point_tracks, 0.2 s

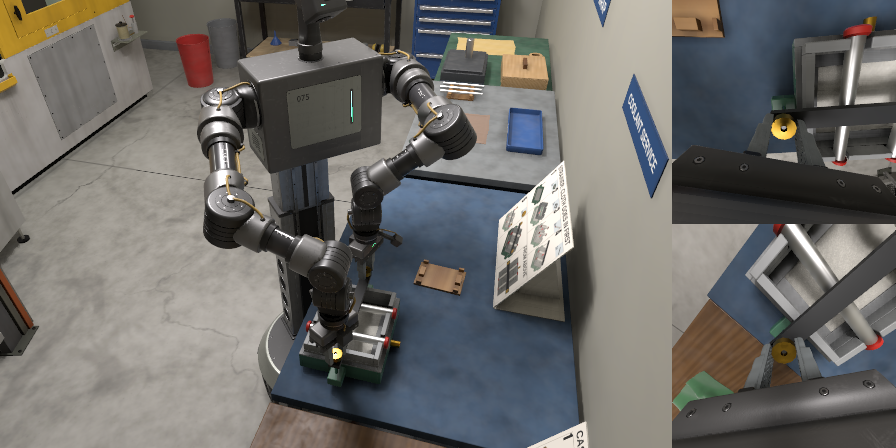R -1 308 1209, 3 79 62, 73 -44 53, 31. L 84 130 1430, 3 79 62, -56 53 -64, 30. Base. Camera 1954, -3 -79 -62
0: (332.8, 319.1, 1.135)
1: (326.6, 359.4, 1.196)
2: (342.2, 347.1, 1.222)
10: (365.1, 236.5, 1.356)
11: (360.2, 275.0, 1.414)
12: (369.5, 264.4, 1.446)
base: (0.000, 0.000, 0.000)

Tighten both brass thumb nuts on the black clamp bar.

0: (332.5, 319.5, 1.135)
1: (330.3, 354.4, 1.207)
2: (338.5, 352.4, 1.211)
10: (365.2, 237.0, 1.355)
11: (361.8, 271.0, 1.426)
12: (368.0, 268.5, 1.433)
